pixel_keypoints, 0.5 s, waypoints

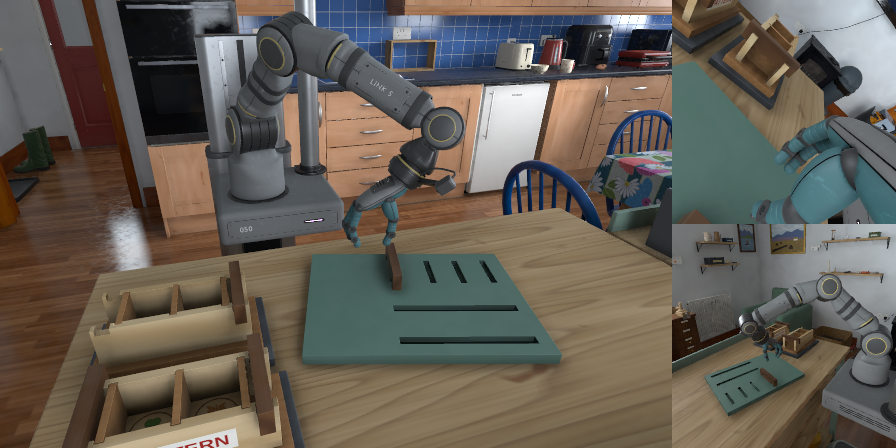R 62 28 703, 0 90 45, -100 1 -3, 38, tips 13 14 104, 18 65 105, 3 65 105. Base. Camera 444, 0 -89 -45

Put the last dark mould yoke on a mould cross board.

R562448561574539556540539559t500500500i500500500m500501500 B500500500
